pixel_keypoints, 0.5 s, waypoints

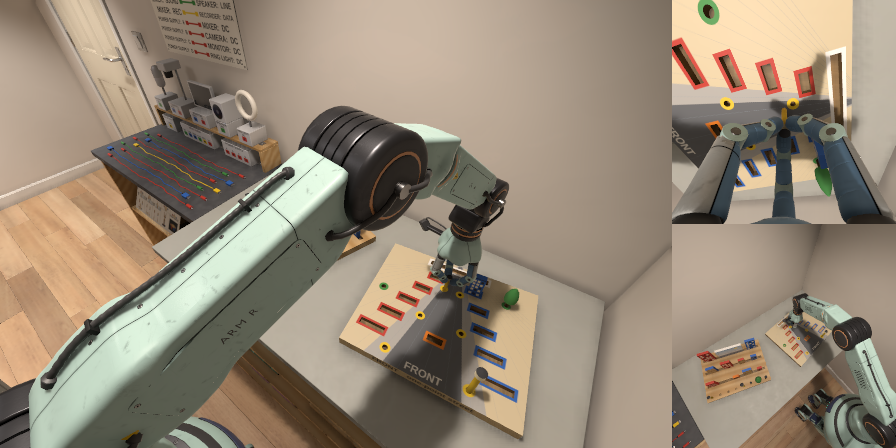R 270 128 730, 2 74 67, 97 -19 17, 7, tips 0 -10 146, 10 5 146, -12 6 146. Base. Camera 683, -3 -74 -67

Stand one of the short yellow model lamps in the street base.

R621520519607574516615572514t500512494i485492491m515492491
